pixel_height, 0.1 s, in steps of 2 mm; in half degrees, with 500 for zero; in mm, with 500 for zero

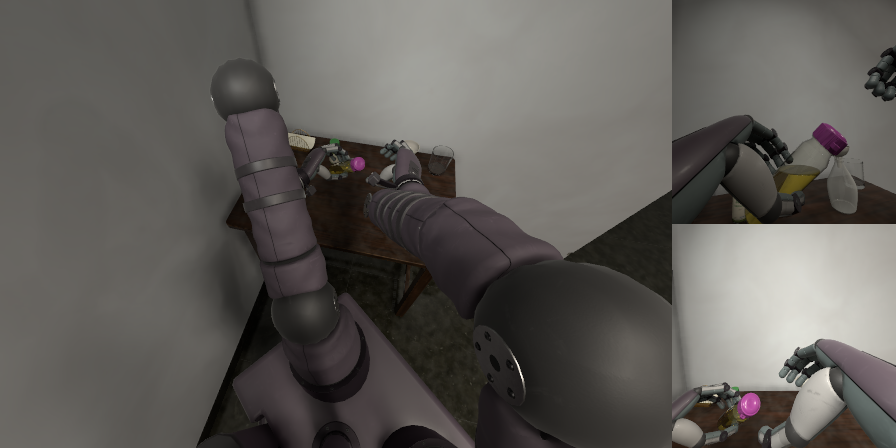R 112 499 523, -39 67 63, 50 -43 76, 70, tips 15 0 140, 21 84 141, 4 85 141, -12 85 136, -27 88 121. L 29 607 639, 80 49 34, -9 66 -74, 37, tips 16 -13 140, 21 -65 141, 4 -64 141, -13 -62 136, -28 -62 121. Camera 1432, 0 83 56, 100 0 0

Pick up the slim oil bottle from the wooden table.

R371166457501500500499t500500500i500500500r500499500l500500500 L347167412501514508486t500466491i499519493m500510497r501505499
